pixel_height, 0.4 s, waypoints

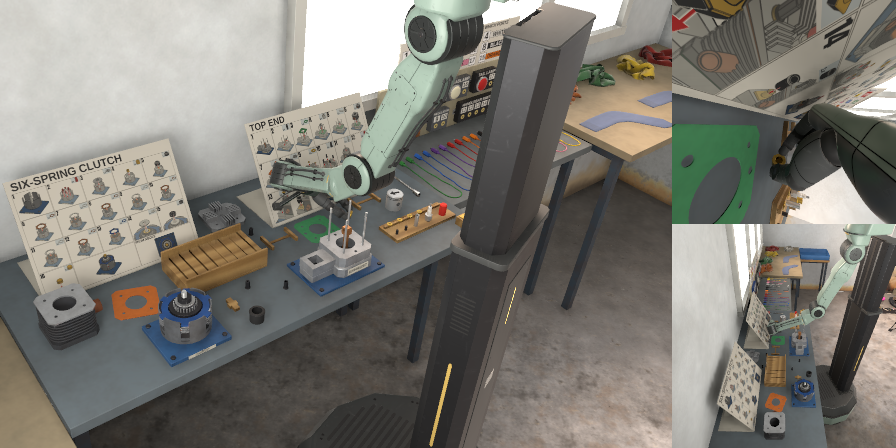R 118 1153 1705, 75 64 -13, 17 0 98, 8, tips 22 37 149, 21 75 150, 8 54 77, -13 51 68. Base. Camera 1178, 4 58 82, 100 -8 0

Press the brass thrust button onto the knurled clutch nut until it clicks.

R345211021500500498492t500504499i500495499m500500503r500500501 B500500500
